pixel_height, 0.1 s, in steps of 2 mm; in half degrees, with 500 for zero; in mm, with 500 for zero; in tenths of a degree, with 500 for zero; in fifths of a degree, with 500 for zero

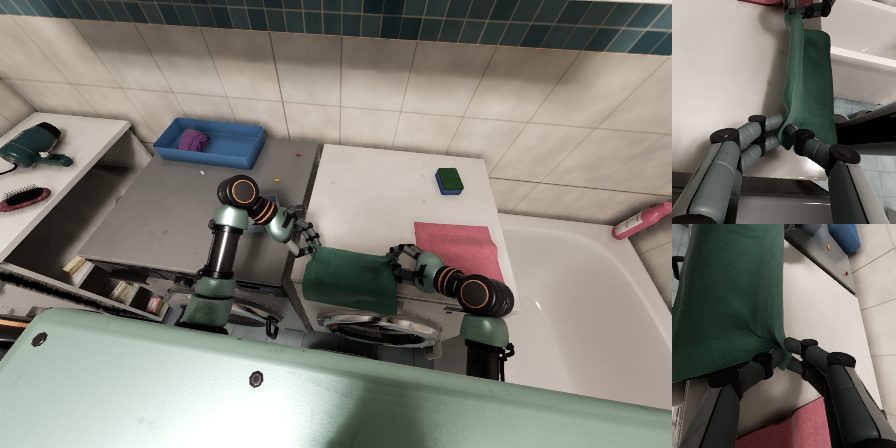R 151 584 267, -48 64 60, 11 -64 76, 0, tips 0 -8 144, 12 7 146, -12 7 145. L -62 583 300, 63 76 -16, -10 -13 -99, 0, tips 0 7 142, 12 -9 145, -12 -8 145. Base. Head 9 57. Camera 1482, 0 84 54, 100 0 0

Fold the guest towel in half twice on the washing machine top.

R393250448481500501500t500522487i500481490m500481491 L313239448502499502500t500480488i500517491m500517492 E499500
